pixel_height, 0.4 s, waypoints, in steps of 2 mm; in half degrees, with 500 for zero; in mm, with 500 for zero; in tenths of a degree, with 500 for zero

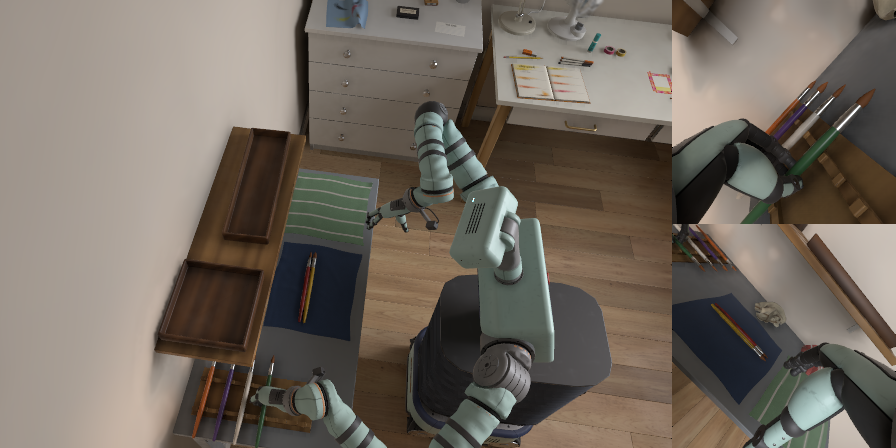R 181 1117 736, 0 100 0, -99 0 12, 81, tips 13 -10 103, 18 89 104, 3 90 105. L -130 1288 322, -26 96 4, 95 27 -13, 7, tips 13 -28 104, 17 -48 105, 3 -48 105. Base. Camera 2111, 3 83 55, 100 -4 0

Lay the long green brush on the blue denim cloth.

R387226497 L264400413500500500493t501489497i500506497m500503498 B500500500
